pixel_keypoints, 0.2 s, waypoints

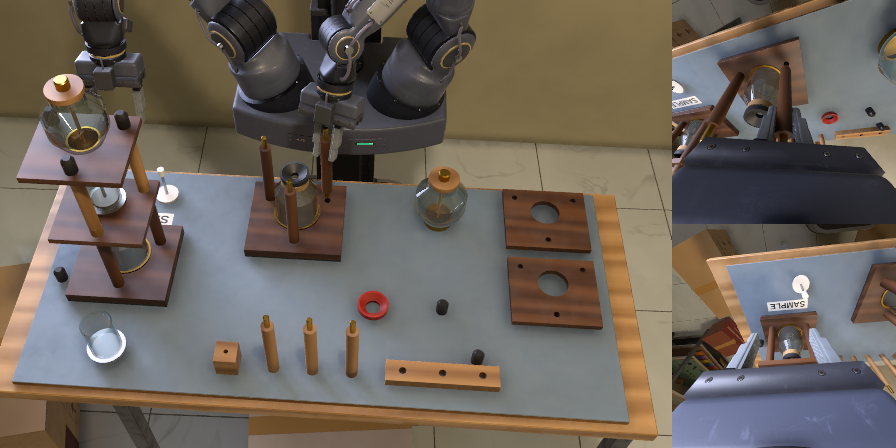R -406 -202 1457, -1 79 61, 100 5 -5, 72. L -20 -137 1470, -13 81 57, 92 32 -25, 21. Base. Camera 1280, 0 -60 -80

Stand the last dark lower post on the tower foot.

R273250500 L497308502493396504484391500 B500500500
